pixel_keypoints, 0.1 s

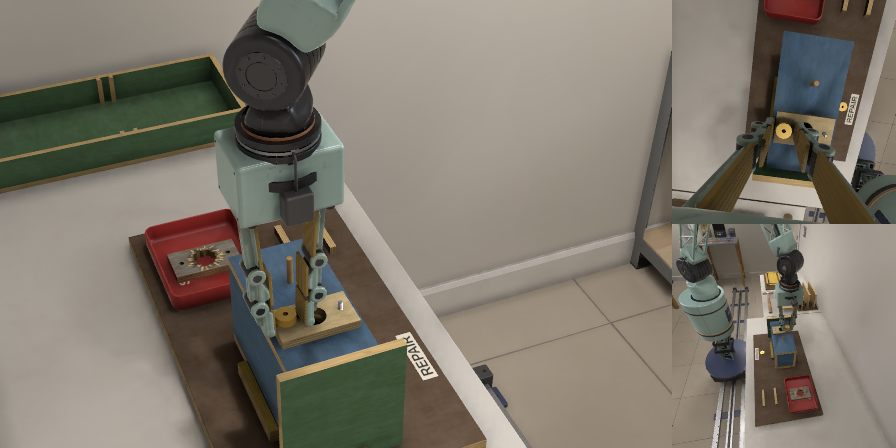R -59 99 1311, 0 78 62, 92 -24 30, 35. Camera 1094, 0 -78 -62

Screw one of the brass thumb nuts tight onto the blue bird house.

R446504500429636498470612502
